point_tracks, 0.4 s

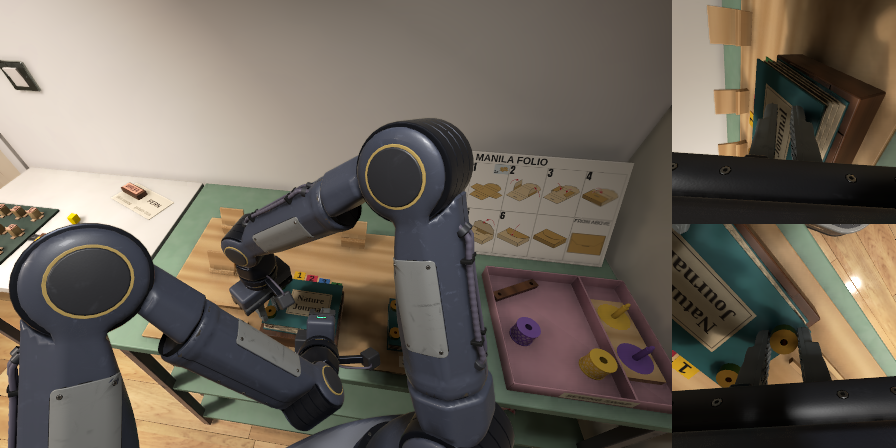R -142 184 680, 0 71 71, -69 52 -51, 25. L -22 195 662, 5 -19 98, -3 98 19, 12. Base. Camera 714, 0 -70 -71
0: (259.0, 276.0, 0.595)
1: (276.9, 302.3, 0.692)
2: (260.3, 316.0, 0.669)
10: (318.7, 350.6, 0.545)
11: (324.2, 323.9, 0.666)
12: (324.6, 309.8, 0.659)
base: (0.000, 0.000, 0.000)

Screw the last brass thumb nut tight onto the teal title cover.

0: (259.1, 276.3, 0.596)
1: (278.2, 310.0, 0.679)
2: (259.3, 308.3, 0.682)
10: (318.6, 351.2, 0.547)
11: (324.0, 325.4, 0.668)
12: (324.4, 310.9, 0.662)
